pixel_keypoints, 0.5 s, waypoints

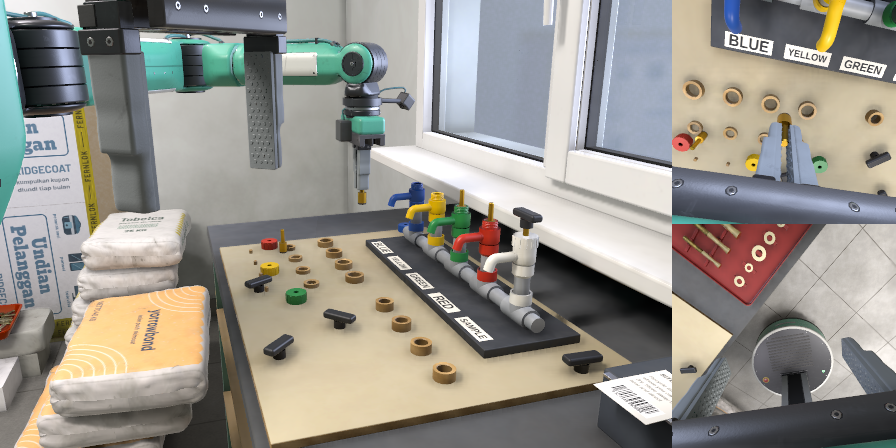R -72 -34 331, 1 96 28, -41 26 -87, 110. L 46 -76 1046, 0 96 27, 28 26 -92, 6. Base. Camera 403, -2 -96 -28

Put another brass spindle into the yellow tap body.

R355105499431386499291445498 L591304500592405503587402498 B500500500
